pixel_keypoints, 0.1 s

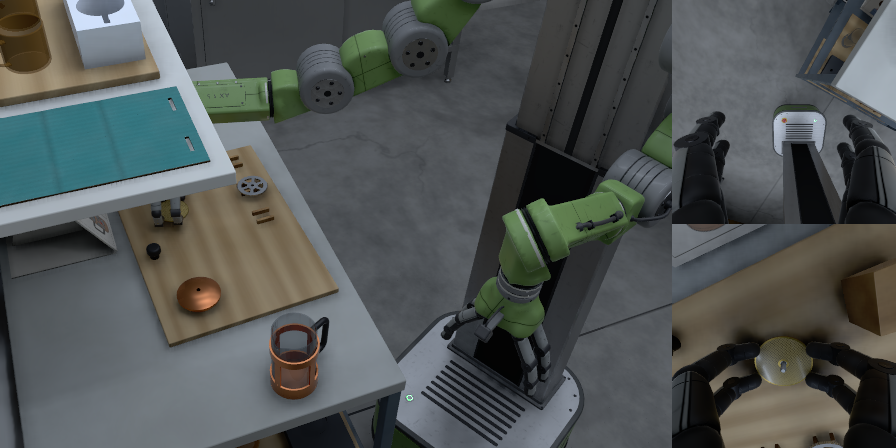R -329 -25 1502, -2 74 67, -9 -67 73, 45, tips 18 -31 133, 18 29 130, -18 31 131, -18 -33 132. L 239 195 1133, -6 72 69, -75 -49 44, 126, tips 18 74 147, 18 -74 147, -18 -74 147, -18 74 147. Base. Camera 1901, 4 -72 -69

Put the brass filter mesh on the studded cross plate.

R328409500335498499337463502t500497502i500504505m500503504r500499504 L674614500617651500698733500 B500500500
